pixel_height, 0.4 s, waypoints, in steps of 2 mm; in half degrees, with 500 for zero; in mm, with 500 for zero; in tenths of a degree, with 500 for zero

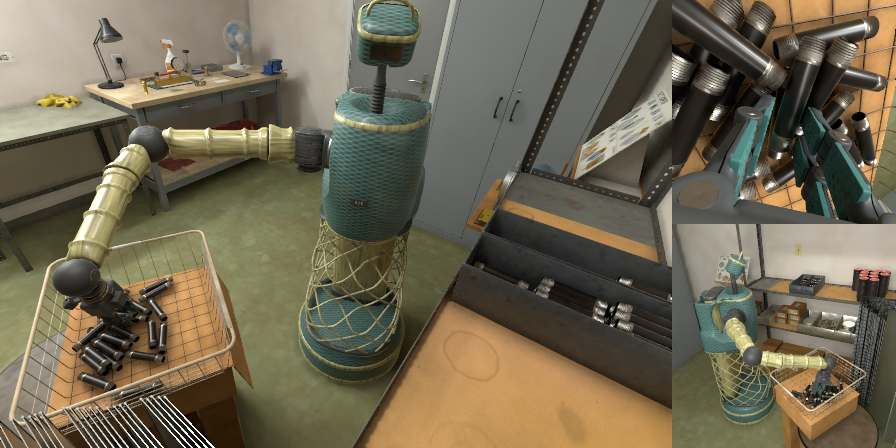R -565 795 623, 0 95 31, 1 -31 95, 30. Base. Camera 1587, 3 58 81, 100 -6 0

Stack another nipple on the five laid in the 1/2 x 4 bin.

R123314396500500500470 B500500500
